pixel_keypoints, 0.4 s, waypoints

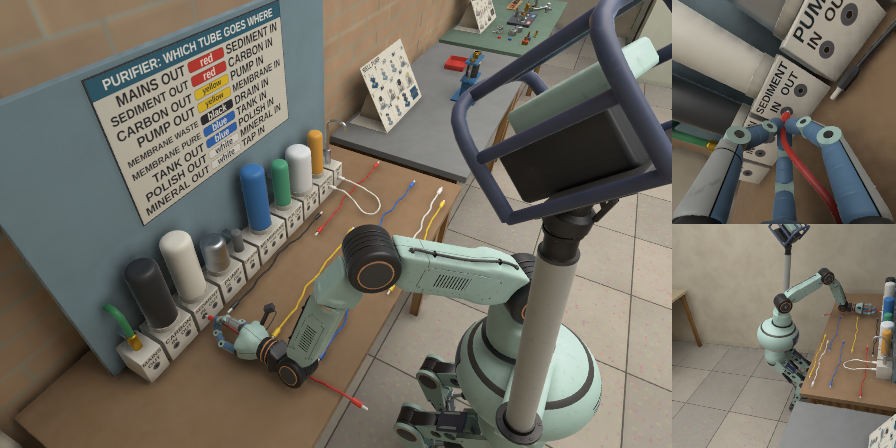R -301 256 1070, -85 -29 44, 7 76 64, 1, tips 0 -9 147, 8 5 147, -5 4 146. Base. Camera 1766, 0 -73 -68

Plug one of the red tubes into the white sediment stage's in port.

R415674508379641507382652511t500517488i490489492m503496498 B500500500
